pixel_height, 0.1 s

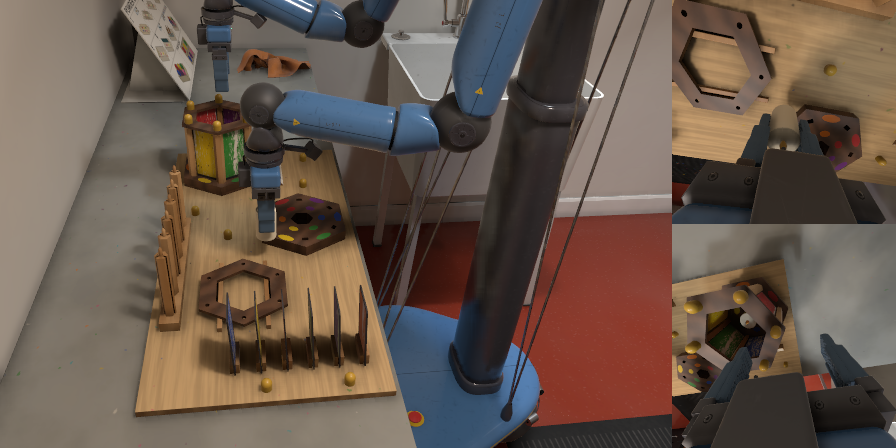R -232 511 1277, 0 100 0, -13 0 99, 94. L -101 630 900, 0 100 -1, -14 1 99, 37. Base. Camera 726, 3 58 82, 100 -4 0

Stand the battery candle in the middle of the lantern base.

R221076215 L284202100501500500464 B500500500
